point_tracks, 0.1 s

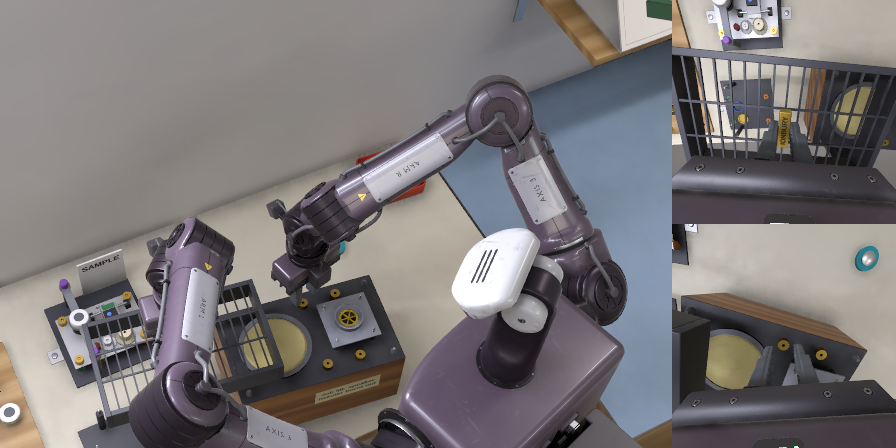R -55 116 1899, -6 58 81, 74 -52 43, 25. L -242 183 1760, -6 58 82, 94 -24 24, 14. Base. Camera 1802, 7 -57 -82
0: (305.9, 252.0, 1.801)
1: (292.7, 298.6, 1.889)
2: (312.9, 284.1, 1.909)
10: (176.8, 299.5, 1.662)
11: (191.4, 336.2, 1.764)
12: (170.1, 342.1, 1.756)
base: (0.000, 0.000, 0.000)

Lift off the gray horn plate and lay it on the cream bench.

0: (314.0, 249.5, 1.783)
1: (299.9, 296.1, 1.872)
2: (321.2, 282.6, 1.890)
10: (177.1, 299.3, 1.661)
11: (187.2, 337.3, 1.761)
12: (174.8, 340.8, 1.756)
